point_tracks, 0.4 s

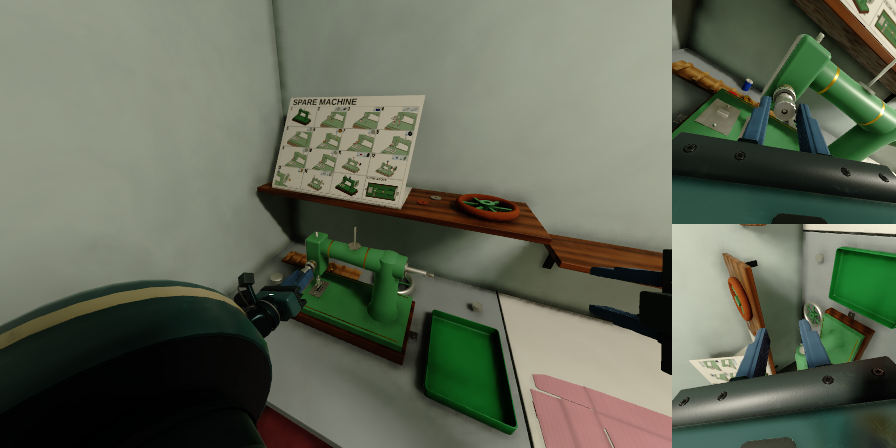R 334 84 275, 16 6 99, -8 100 -4, 37. L -87 133 581, 43 -40 81, 85 -14 -51, 31. Base. Head 44 27. Camera 1357, 0 -89 -46
0: (784.7, 333.6, 0.157)
1: (607.5, 268.5, 0.277)
2: (606.4, 314.9, 0.274)
10: (271.0, 306.8, 0.484)
11: (309.2, 274.0, 0.568)
12: (294.0, 274.5, 0.594)
base: (0.000, 0.000, 0.000)
head: (0.772, 0.480)

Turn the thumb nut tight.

0: (784.6, 333.5, 0.157)
1: (607.5, 268.4, 0.277)
2: (606.3, 314.8, 0.274)
10: (270.7, 306.9, 0.484)
11: (302.8, 267.3, 0.567)
12: (299.4, 280.8, 0.595)
head: (0.771, 0.480)
